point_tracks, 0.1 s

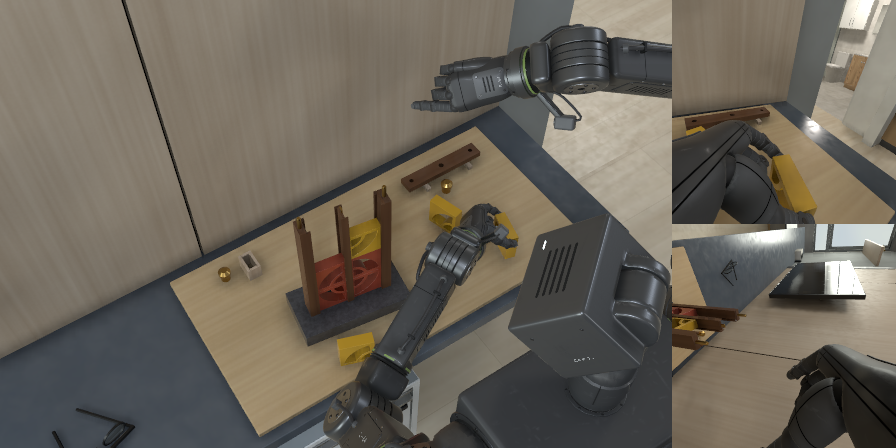R 155 -178 1165, -33 -13 93, -90 33 -27, 60, tips 13 -10 103, 12 87 104, 5 36 62, -8 34 55, -18 33 50. L 301 9 1498, 77 20 61, 27 76 -59, 36, tips 13 -7 104, 13 -75 105, 5 -38 53, -8 -36 47, -18 -35 43. Base. Camera 1304, -5 -59 -80
0: (490.1, 93.7, 1.052)
1: (471.4, 86.3, 1.175)
2: (421.5, 102.8, 1.154)
3: (0.013, -0.010, 0.103)
4: (0.012, 0.087, 0.104)
5: (0.005, 0.036, 0.062)
6: (-0.008, 0.034, 0.055)
7: (-0.018, 0.033, 0.050)
10: (458.4, 214.0, 1.425)
11: (510.1, 240.2, 1.481)
12: (497.9, 215.9, 1.514)
13: (0.013, -0.007, 0.104)
14: (0.013, -0.075, 0.105)
15: (0.005, -0.038, 0.053)
16: (-0.008, -0.036, 0.047)
17: (-0.018, -0.035, 0.043)
base: (0.000, 0.000, 0.000)

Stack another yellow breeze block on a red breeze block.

0: (490.1, 93.8, 1.052)
1: (471.5, 86.3, 1.175)
2: (421.4, 102.9, 1.154)
3: (0.013, -0.011, 0.103)
4: (0.012, 0.089, 0.104)
10: (458.9, 202.7, 1.376)
11: (506.8, 234.5, 1.437)
12: (499.7, 215.4, 1.462)
13: (0.014, -0.015, 0.104)
14: (0.013, -0.067, 0.105)
16: (-0.008, -0.035, 0.047)
